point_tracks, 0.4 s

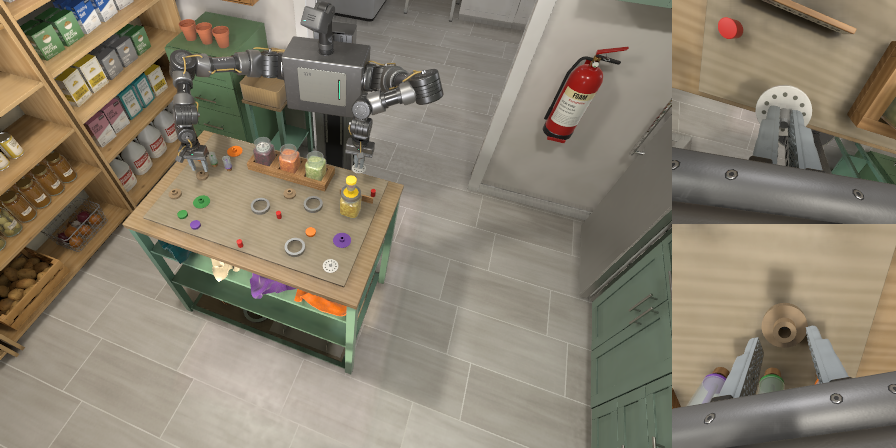R -600 -247 1778, 1 60 80, -99 -10 8, 46. L 98 -251 1708, 1 60 80, -96 -21 16, 11. Base. Camera 1341, -1 -59 -80
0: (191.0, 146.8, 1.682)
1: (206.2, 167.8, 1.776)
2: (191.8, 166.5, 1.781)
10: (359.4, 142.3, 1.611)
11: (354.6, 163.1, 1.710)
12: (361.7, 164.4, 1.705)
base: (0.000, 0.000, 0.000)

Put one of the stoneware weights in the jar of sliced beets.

0: (190.8, 146.9, 1.682)
1: (206.1, 167.9, 1.776)
2: (191.7, 166.6, 1.781)
10: (337.9, 128.4, 1.563)
11: (334.6, 150.6, 1.662)
12: (341.2, 151.8, 1.658)
